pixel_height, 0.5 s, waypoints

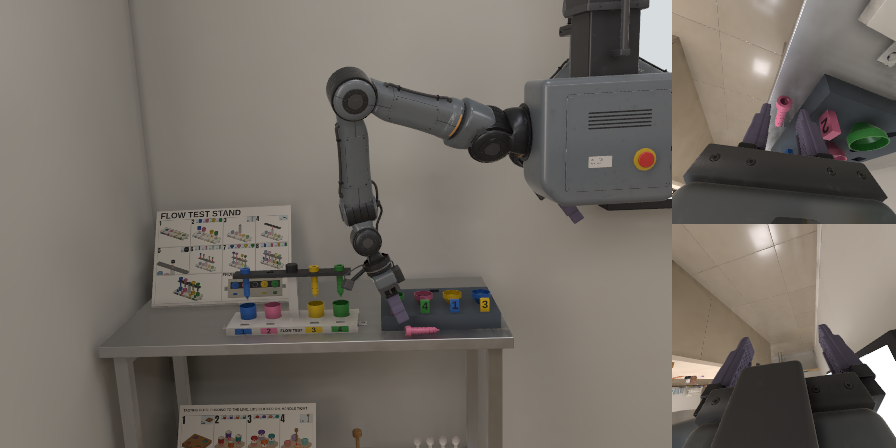R 607 350 1666, 57 81 -10, 16 0 99, 94. L 129 546 1505, 37 93 3, -10 1 99, 37. Camera 606, -1 20 98, 100 5 0

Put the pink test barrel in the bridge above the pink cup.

R572212255500500500500 L403328018501503501500
